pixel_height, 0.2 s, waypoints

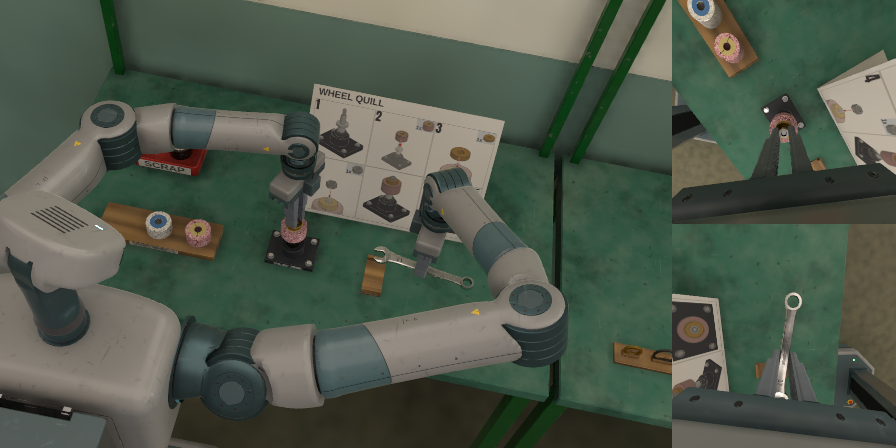R 285 1306 831, 0 100 0, -34 0 -94, 17. L 21 1307 940, 0 100 0, 55 0 84, 16. Base. Camera 1442, 7 81 58, 100 -8 0

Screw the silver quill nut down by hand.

R421265137500500500492 L293217135500574501494 B500500500
